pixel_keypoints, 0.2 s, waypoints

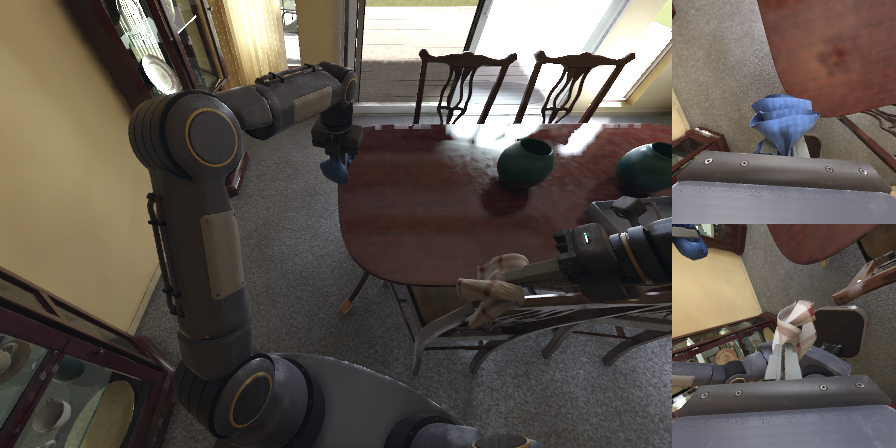R 283 86 427, -58 34 74, 75 58 32, 3. L 9 -154 712, 6 49 87, 95 25 -21, 13. Base. Camera 1577, 0 -63 -78

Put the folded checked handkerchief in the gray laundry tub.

R783553500675573498683587501 L500356500507412501499410498 B497488509
